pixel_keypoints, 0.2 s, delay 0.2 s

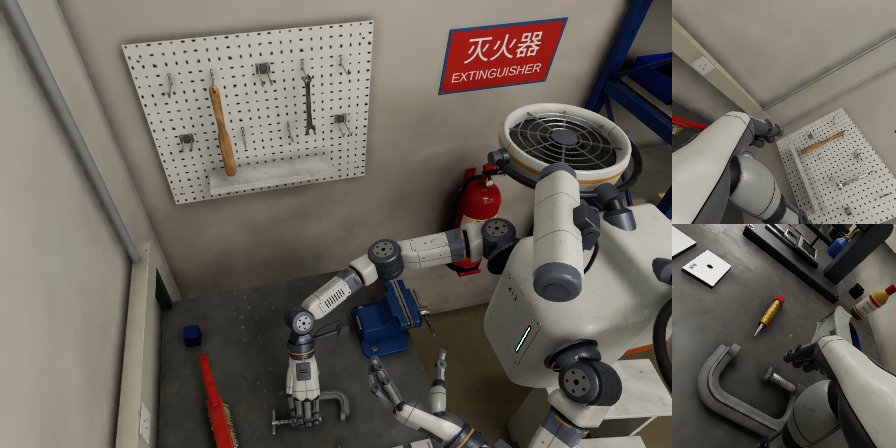R -59 437 1136, 2 72 70, 9 69 -72, 96, tips 15 -11 123, 21 103 125, 4 105 125, -12 105 122, -28 104 103. L 126 236 796, -12 -82 55, 99 -10 6, 96, tips 15 12 123, 21 -106 124, 4 -106 125, -13 -107 122, -28 -104 102. Camera 1168, 0 -69 -72

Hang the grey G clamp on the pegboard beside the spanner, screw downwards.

R473726501474729501476796501t499501501i500501500m500500500r500500500 L586811501
